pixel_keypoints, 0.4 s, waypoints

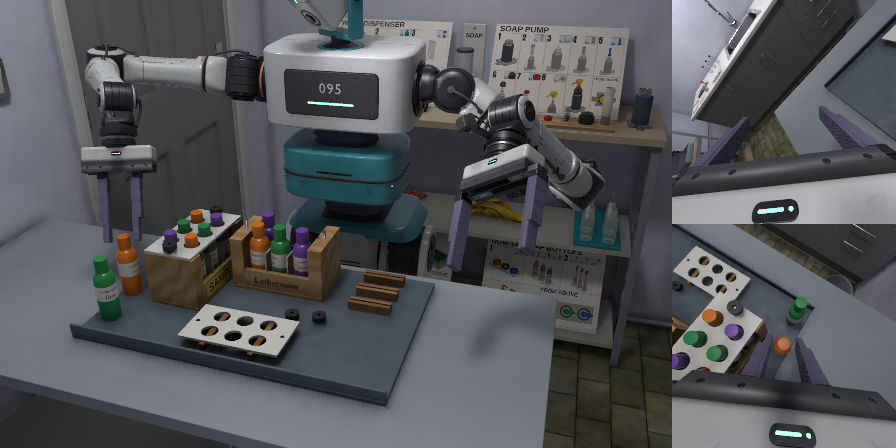R -400 22 1243, 5 100 -2, -100 5 -6, 42. L 228 44 987, -24 87 -44, -60 22 77, 128. Base. Camera 1541, -2 -89 -45

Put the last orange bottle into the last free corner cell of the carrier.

R286426502294520501283521503 L662442500 B500500500
